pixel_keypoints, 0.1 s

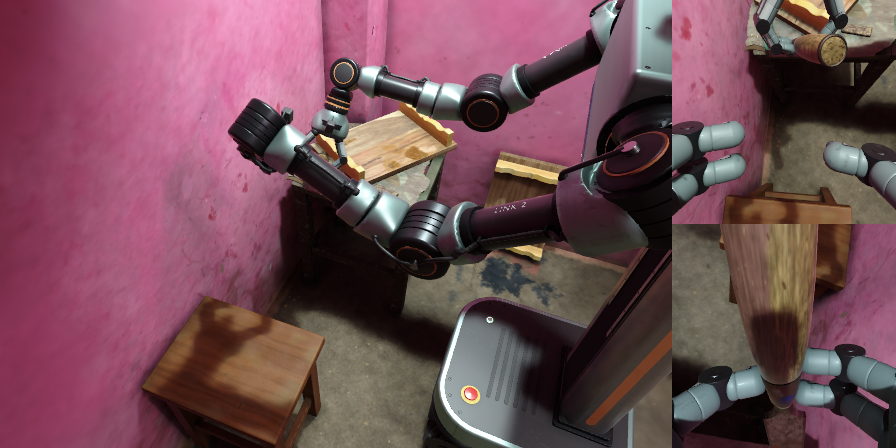R -50 -132 1156, -33 90 27, -94 -30 -13, 15, tips 0 -18 128, 12 15 129, -12 13 130. L -102 -115 973, 9 15 99, 92 36 -14, 48, tips 0 33 129, 12 -32 130, -12 -32 130. Camera 1421, -2 -68 -73

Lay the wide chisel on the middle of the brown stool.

R484358483470432473463429477t500517490i500486493m500486493 L437389500465425500434405501t500500500i500499500m500499500
